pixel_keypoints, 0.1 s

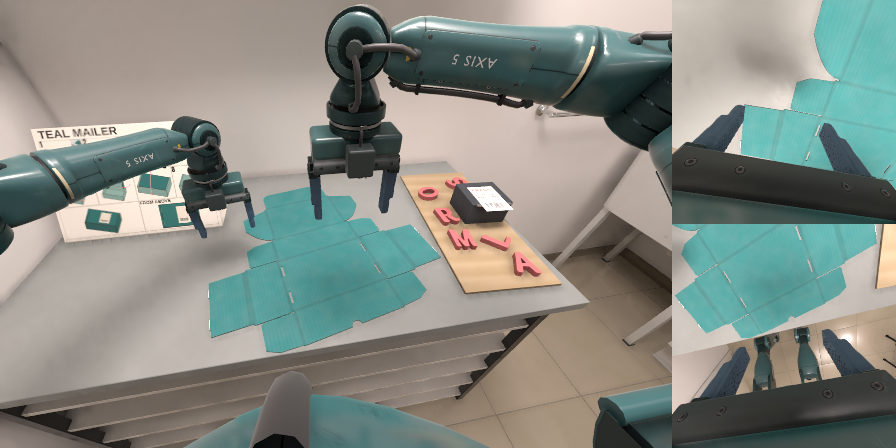R 24 -27 402, 0 75 66, 99 -10 11, 92. L -246 5 593, 0 76 65, 94 -22 27, 95. Base. Head -9 41. Camera 1360, 0 -75 -66

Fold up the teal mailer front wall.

R541389605511492591555485580 L377440512410501502374512519
